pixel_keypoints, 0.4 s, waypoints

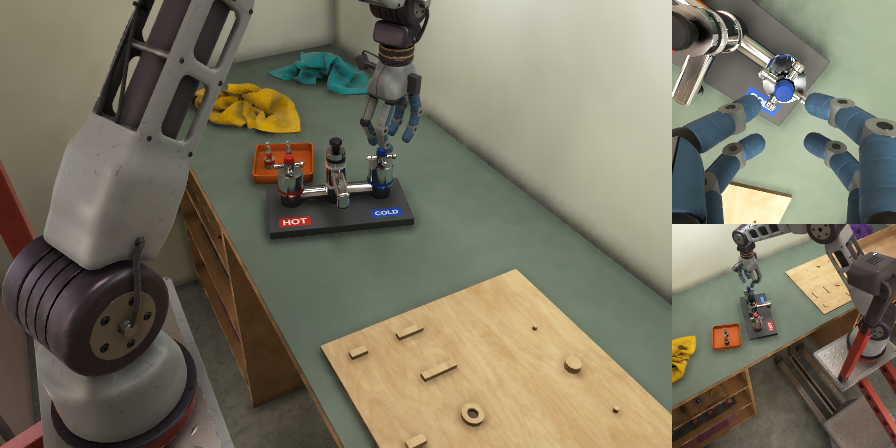R 101 -163 1032, 0 78 63, 71 -45 55, 34, tips 18 -25 147, 18 25 147, -18 25 147, -18 -25 147. Base. Camera 690, -1 -77 -64

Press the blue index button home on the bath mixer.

R562241452541351446573326466t500483500i500518500m500518500r500481500 B500500500
